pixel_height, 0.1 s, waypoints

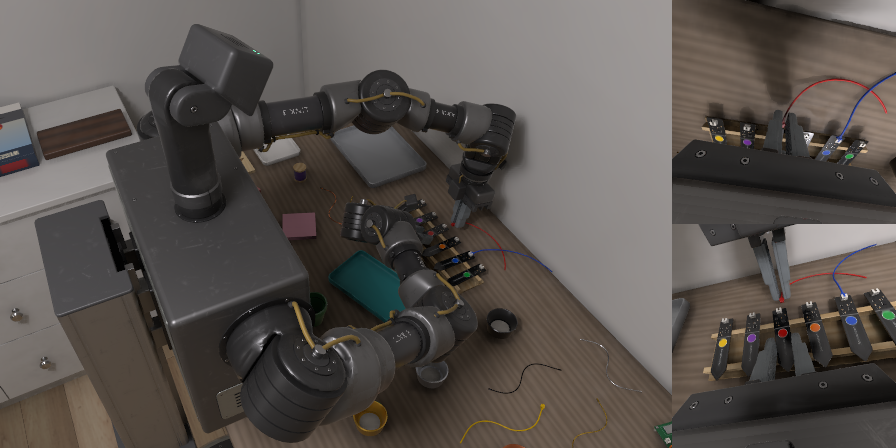R 185 1050 995, 69 60 40, 51 0 -86, 22. L 268 1042 1035, -15 99 -7, 42 -1 -91, 7. Base. Camera 1075, -1 71 70, 100 1 0

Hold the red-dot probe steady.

R422234025500499500491 L454218031500489503493 B500500500
